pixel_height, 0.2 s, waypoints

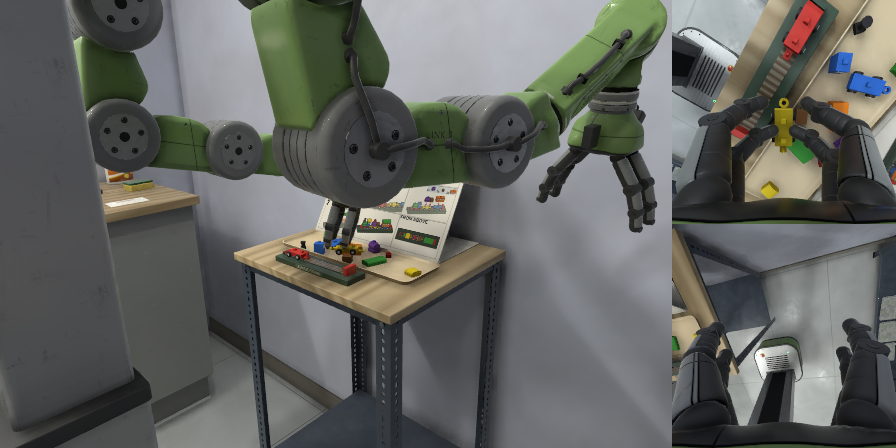R 398 185 690, 3 99 16, 56 12 -82, 126, tips 18 -74 147, 18 74 147, -18 74 147, -18 -74 147. L -4 320 967, -24 97 7, 23 -1 97, 34, tips 18 25 147, 18 -25 147, -18 -14 144, -18 14 144. Base. Camera 389, -1 28 96, 100 4 0

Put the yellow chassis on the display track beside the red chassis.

R591204205500500500500 L322239068500535501500i500500500m500513494r500488495 B500500500
